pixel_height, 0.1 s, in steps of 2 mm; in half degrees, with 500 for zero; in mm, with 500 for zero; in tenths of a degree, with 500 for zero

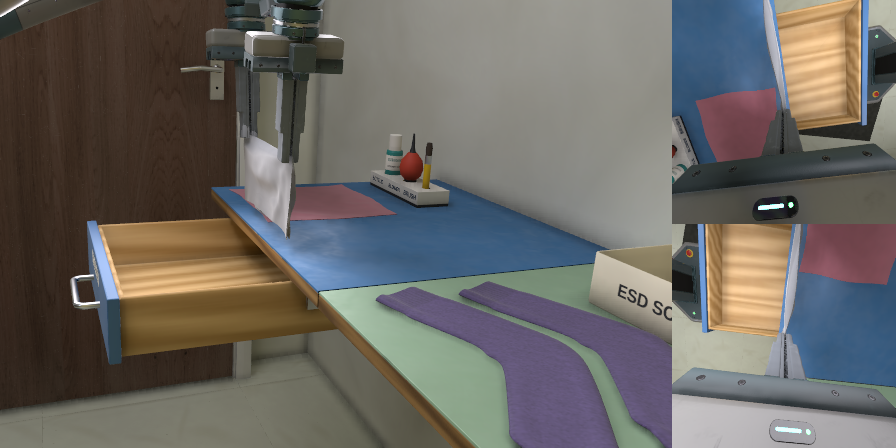R -60 170 971, -3 99 10, 93 -1 38, 2. L -141 169 1165, 5 99 -10, -92 1 -38, 2. Base. Camera 1139, 1 27 96, 100 -6 0

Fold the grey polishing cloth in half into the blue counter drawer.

R256170469500499501498 L221146469500499501499 B500500500
